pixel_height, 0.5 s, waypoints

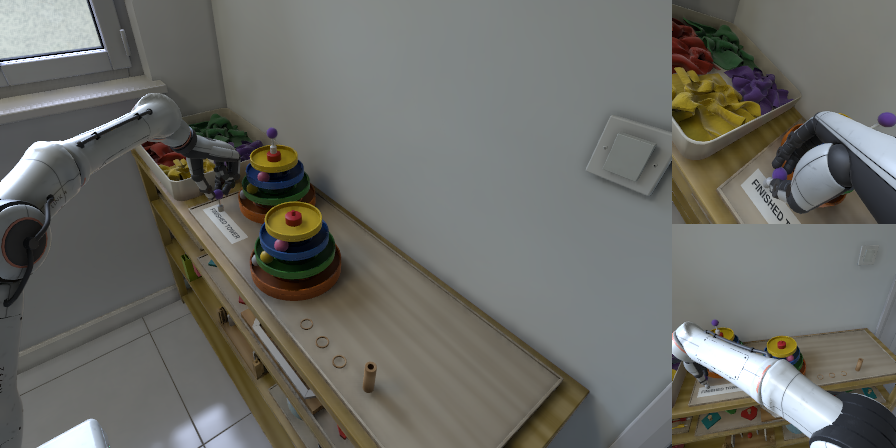R -316 588 911, 0 100 0, 54 0 84, 16, tips 22 47 176, 34 83 178, 9 86 178, -14 57 88, -30 57 79. Base. Camera 663, 1 61 79, 100 -2 0

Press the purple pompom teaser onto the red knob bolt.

R215184093500500500485t501514496i499494498m500492497r499502493l500502494 B501500500
